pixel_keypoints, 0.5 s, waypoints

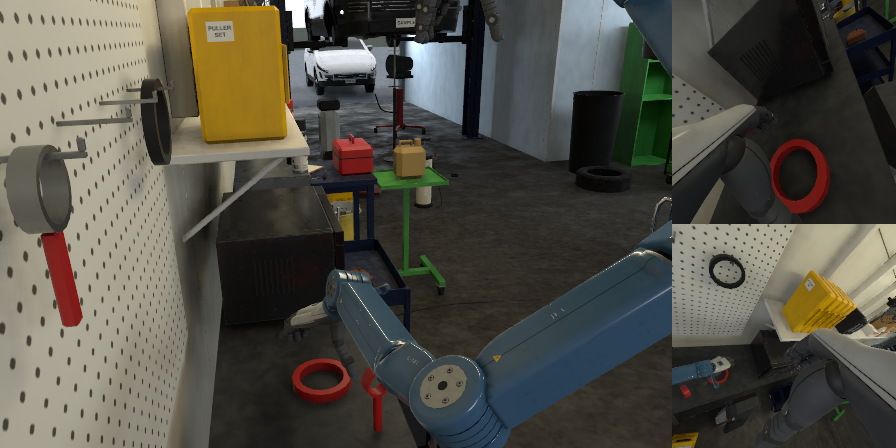R 246 -386 1061, 4 94 35, -81 -18 56, 136, tips 21 -15 175, 30 148 177, 6 149 178, -18 150 173, -40 147 146. L -25 332 1320, 4 93 35, 62 26 -74, 136, tips 20 39 161, 30 -172 161, 6 -172 162, -18 -173 156, -40 -167 130. Camera 851, -3 -94 -35

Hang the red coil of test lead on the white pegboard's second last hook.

R622128500657213500585216500 L486650510506731512471691507t501493504i500509507m500506505r500507506l500507506
